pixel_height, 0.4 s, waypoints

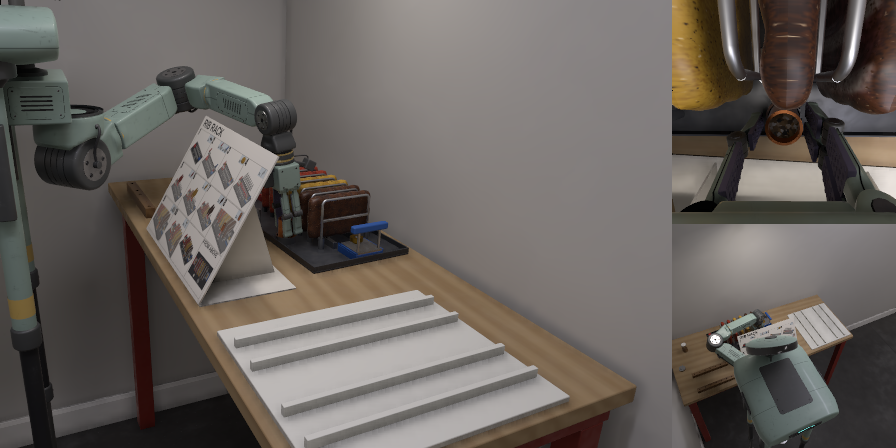R -92 467 1301, 10 99 7, 53 0 -85, 50. Base. Camera 505, 2 34 94, 100 -5 0

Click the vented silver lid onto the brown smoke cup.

R283181131500492500500
